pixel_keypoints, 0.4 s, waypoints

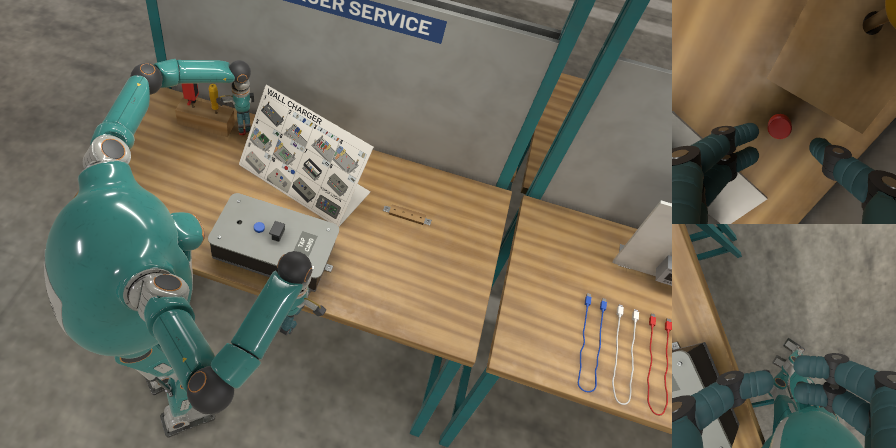R -105 227 1572, -8 57 82, -49 69 -53, 15, tips 0 -17 129, 12 15 130, -12 15 130. L -326 -355 2291, -7 58 81, -20 -81 56, 43, tips 0 31 145, 12 -30 147, -12 -29 146. Base. Camera 1737, 8 -58 -81

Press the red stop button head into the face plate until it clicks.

R457603500459633499453645501t500500500i500500500m500500500 L404321509406349507407364511t500487497i500510498m500509498 B500500500
